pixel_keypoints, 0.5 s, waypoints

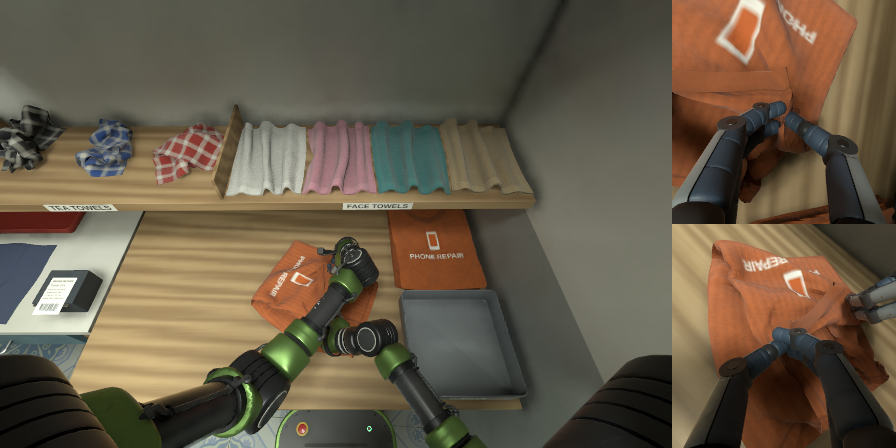R -45 257 870, -39 -20 90, 66 -74 12, 0, tips 0 -1 144, 12 -4 144, -12 9 146. L -7 126 972, -31 37 87, 7 -91 41, 0, tips 0 9 145, 12 -6 147, -12 -9 145. Base. Head 0 54. Camera 934, -1 -58 -81

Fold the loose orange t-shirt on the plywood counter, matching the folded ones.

R499667501480638501485630501t500530478i500481487m500472485 L509541501496554501495563501t500468479i500529483m500524487 B500503500 E501500
